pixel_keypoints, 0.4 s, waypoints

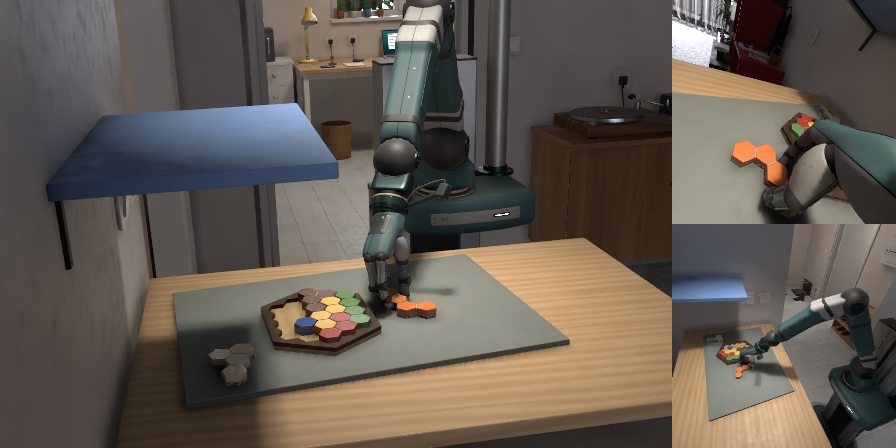R 97 119 1225, 23 96 18, -58 28 -76, 22, tips 15 19 125, 15 68 126, 6 44 74. Base. Camera 531, -4 -95 -31

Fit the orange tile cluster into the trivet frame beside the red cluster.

R543502499563601498552612502t500504499i500495499m500500499
